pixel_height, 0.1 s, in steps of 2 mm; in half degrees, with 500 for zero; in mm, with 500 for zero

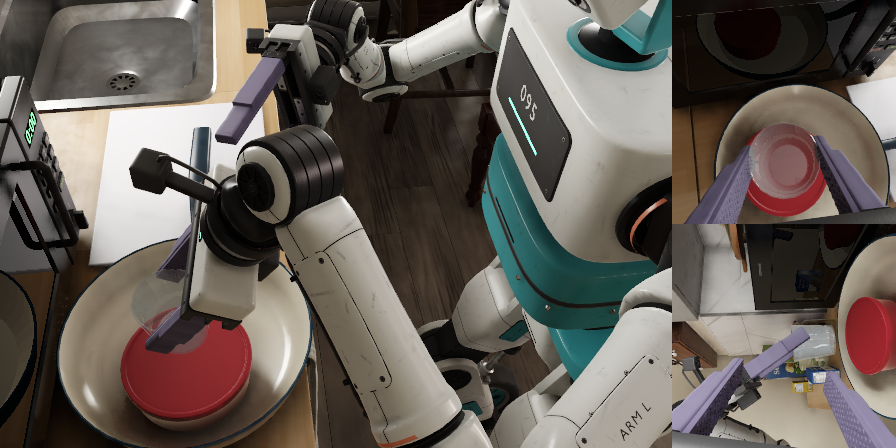R -93 508 541, -38 12 -92, 21 98 4, 90. L -161 559 393, -51 85 15, 0 -17 98, 66. Camera 1641, 1 74 67, 100 -1 0

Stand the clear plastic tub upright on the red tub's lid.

R244165566 L167310532485503501494
